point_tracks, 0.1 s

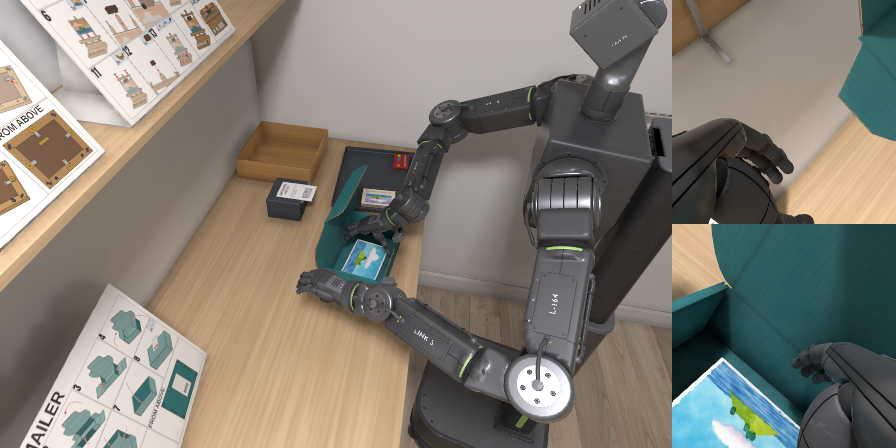R 85 63 1236, -5 72 69, -94 -27 21, 81, tips 13 -22 96, 17 101 97, 3 101 98, -11 102 95, -24 98 77. L -46 149 981, -45 41 79, 71 71 3, 36, tips 13 -15 104, 18 -64 106, 4 -63 105, -11 -64 102, -23 -66 92. Base. Camera 1763, 1 -73 -69
0: (369.8, 214.2, 1.153)
1: (382.5, 250.5, 1.225)
2: (348.4, 240.5, 1.246)
3: (0.013, -0.022, 0.096)
4: (0.017, 0.101, 0.097)
5: (0.003, 0.101, 0.098)
6: (-0.011, 0.102, 0.095)
7: (-0.024, 0.098, 0.077)
10: (338.9, 272.2, 0.886)
11: (323.4, 298.5, 0.982)
12: (305.6, 280.8, 0.980)
13: (0.013, -0.015, 0.104)
14: (0.018, -0.064, 0.106)
15: (0.004, -0.063, 0.105)
16: (-0.011, -0.064, 0.102)
17: (-0.023, -0.066, 0.092)
base: (0.000, 0.000, 0.000)

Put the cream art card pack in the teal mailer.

0: (375.3, 198.5, 1.147)
1: (388.2, 234.9, 1.222)
2: (353.7, 225.7, 1.242)
4: (0.018, 0.101, 0.097)
5: (0.003, 0.102, 0.097)
6: (-0.011, 0.101, 0.095)
7: (-0.024, 0.099, 0.078)
10: (338.9, 272.3, 0.886)
11: (323.4, 298.6, 0.982)
12: (305.6, 280.8, 0.980)
13: (0.013, -0.014, 0.104)
14: (0.018, -0.064, 0.105)
